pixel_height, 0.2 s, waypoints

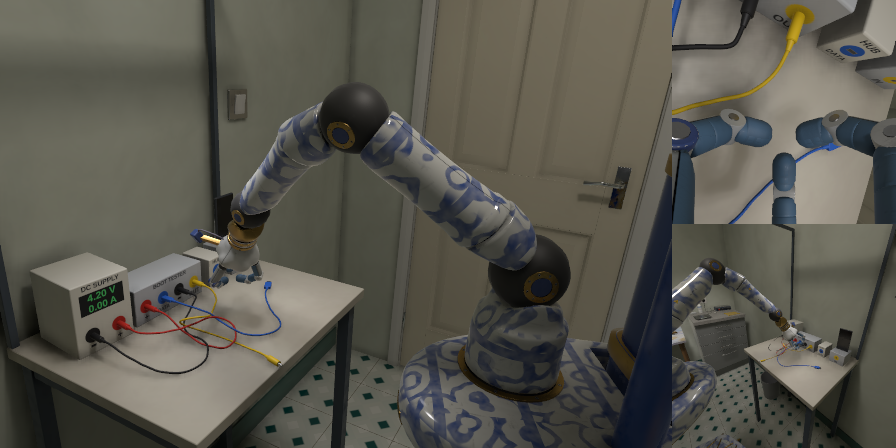R -216 481 983, -28 82 50, 59 -27 76, 21, tips 0 -18 133, 16 9 132, -16 9 133. Base. Camera 564, 2 33 94, 100 -5 0

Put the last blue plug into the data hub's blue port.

R264271074497557498501t500500500i500500500m500500500 B500500500
